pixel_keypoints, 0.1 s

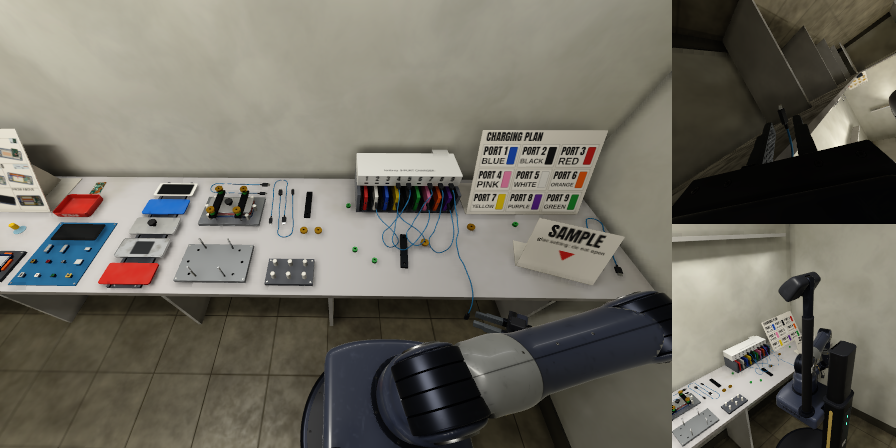R 444 298 809, -82 -18 54, -55 50 -67, 28. Base. Head 0 52. Camera 1542, 0 -61 -79

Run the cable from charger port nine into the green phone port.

R686665505641633502638650502 B500500500 E499499
